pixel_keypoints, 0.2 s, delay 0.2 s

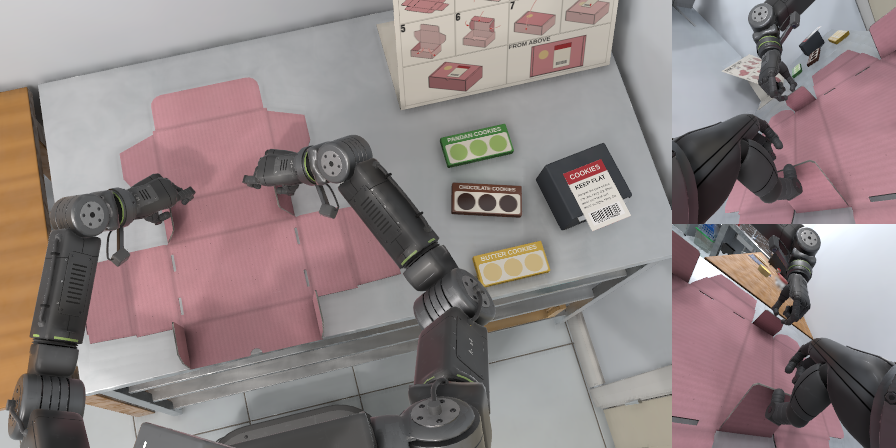R -118 -62 1413, -20 26 94, -97 -17 -16, 14, tips 15 22 90, 14 61 92, 5 37 62, -8 34 56, -18 33 50. L -281 -26 1401, 17 18 97, -82 57 4, 14, tips 16 -23 90, 14 -61 91, 5 -37 62, -8 -34 56, -18 -33 50. Base. Camera 1402, 0 -29 -96

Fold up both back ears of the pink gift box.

R433430522429463520407456517t499492503i500500500m500500501r500500500l500500500 L329465525352489524369468520t498508503i500501500m500500501r500500500l500500500 B500500500
